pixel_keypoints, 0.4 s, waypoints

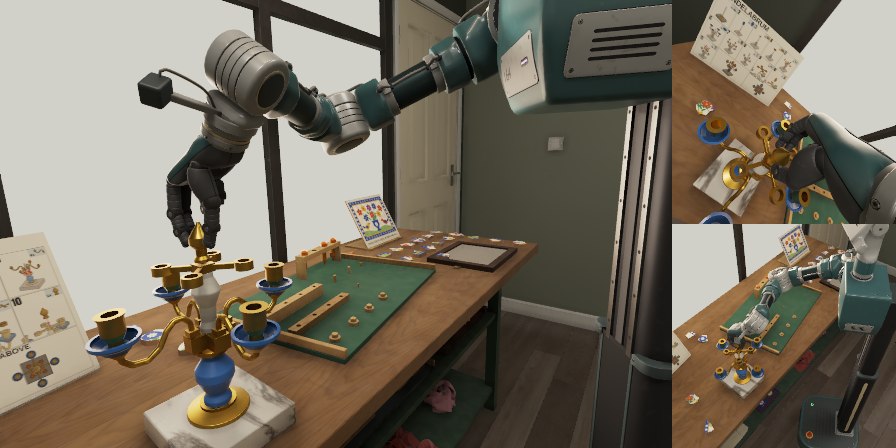R -185 17 500, 4 98 19, -81 -8 58, 22, tips 15 27 124, 24 64 126, 6 65 125, -10 43 56, -22 42 51. Base. Camera 399, -4 -98 -19

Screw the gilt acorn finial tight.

R353383499372519503356516498t500499500i500500500m500500500r500500500l500500500 B500500500
